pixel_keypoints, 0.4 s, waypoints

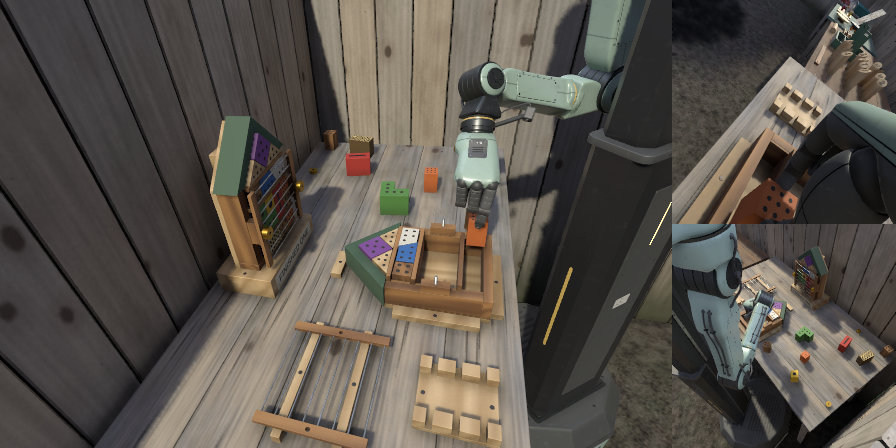R 298 -21 801, 10 81 58, -28 59 -76, 19, tips 21 30 148, 21 81 150, 8 54 76, -13 52 68. Base. Camera 637, -10 -80 -59

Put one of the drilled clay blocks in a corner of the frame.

R646414508639485500639494515t503525493i503476493m500499500r500500500 B500500500
